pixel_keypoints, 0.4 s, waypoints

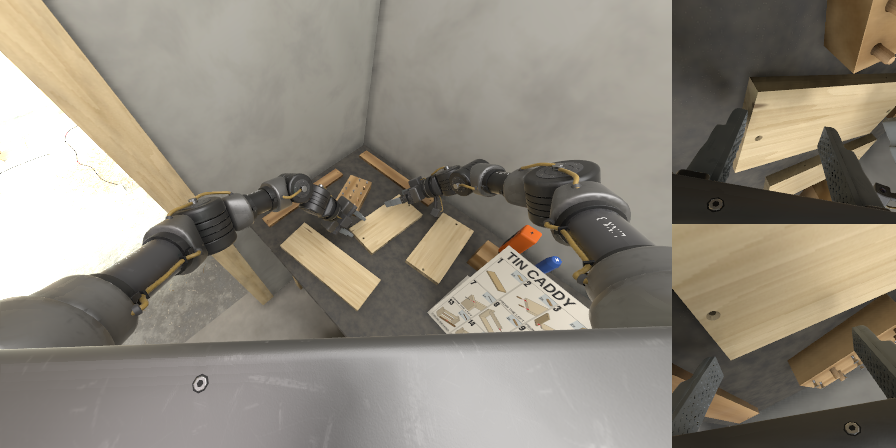R 225 -96 901, -59 16 79, -68 42 -60, 106. L 67 6 837, 61 35 71, 61 -78 -14, 59. Base. Camera 764, 0 -53 -85

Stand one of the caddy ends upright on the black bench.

R587450513568454512549472513 L497485515526491513512517513 B500500501
